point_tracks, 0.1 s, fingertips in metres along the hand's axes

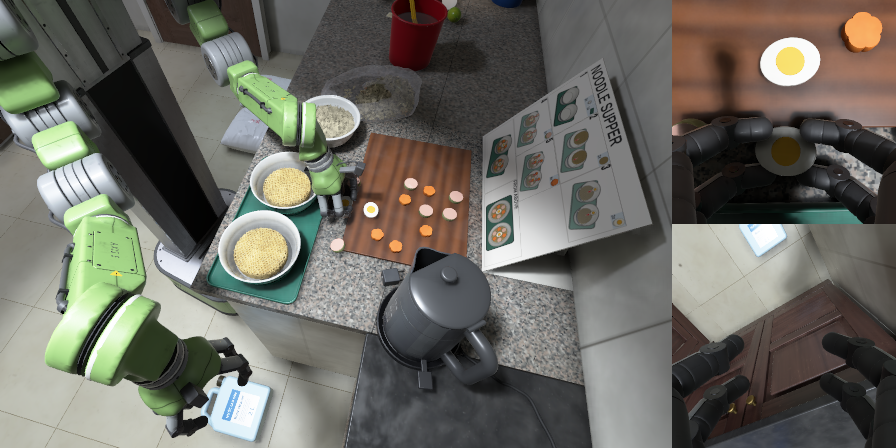R -185 255 514, 11 61 79, 68 -62 38, 59, tips 18 -38 147, 18 37 147, -18 37 147, -18 -37 147. L 25 -45 815, 37 56 74, -27 83 -49, 17, tips 18 18 130, 18 -16 131, -18 -13 130, -18 17 130. Base. Camera 1488, 1 -52 -86
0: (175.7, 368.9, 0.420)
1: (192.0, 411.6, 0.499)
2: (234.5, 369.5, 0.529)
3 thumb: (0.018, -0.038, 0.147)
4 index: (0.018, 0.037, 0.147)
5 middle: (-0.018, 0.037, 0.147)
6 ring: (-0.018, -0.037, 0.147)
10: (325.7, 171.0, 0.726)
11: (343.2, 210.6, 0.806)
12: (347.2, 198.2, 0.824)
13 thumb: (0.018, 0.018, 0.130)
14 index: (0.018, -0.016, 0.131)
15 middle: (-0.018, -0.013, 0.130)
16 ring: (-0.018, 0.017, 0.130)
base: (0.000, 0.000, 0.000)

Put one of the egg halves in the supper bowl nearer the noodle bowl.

0: (175.5, 368.6, 0.420)
1: (191.7, 411.7, 0.499)
2: (234.6, 369.2, 0.529)
4 index: (0.018, 0.038, 0.147)
5 middle: (-0.018, 0.038, 0.147)
6 ring: (-0.018, -0.038, 0.147)
10: (328.1, 165.3, 0.708)
11: (343.4, 204.0, 0.795)
12: (345.9, 196.5, 0.806)
13 thumb: (0.018, 0.016, 0.129)
14 index: (0.018, -0.012, 0.129)
15 middle: (-0.018, -0.010, 0.128)
16 ring: (-0.018, 0.012, 0.129)
